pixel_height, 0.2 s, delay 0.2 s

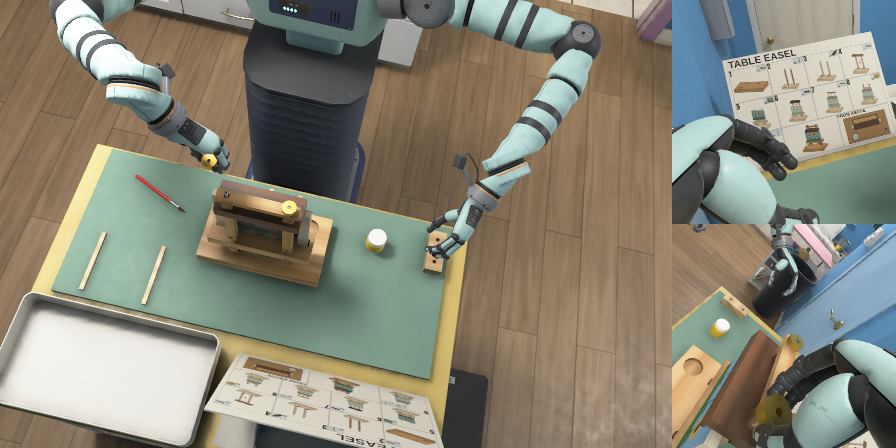R -144 948 532, 1 100 -1, 92 -1 -39, 20, tips 13 23 104, 20 55 105, 4 56 105. L 291 1090 455, -61 79 -6, 6 12 99, 34, tips 12 -16 104, 20 -62 105, 6 -63 105. Base. Camera 1312, 8 91 40, 100 -9 0

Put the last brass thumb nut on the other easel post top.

R222181351499471500485t501516495i499492498m500492497 L431238222500500500501t500500500i500501500m500500500 B500500500
